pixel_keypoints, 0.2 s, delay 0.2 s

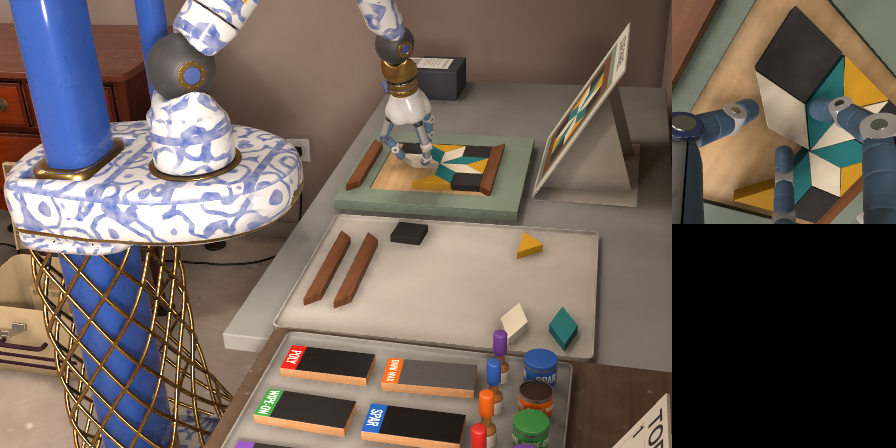R 166 -149 1860, 22 75 62, 97 -9 -23, 49, tips 0 -32 146, 28 17 147, -28 16 147. Base. Camera 1594, -7 -88 -46

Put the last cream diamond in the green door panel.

R574310474566390474603382475t500497500i502501500m497501500 B500500500
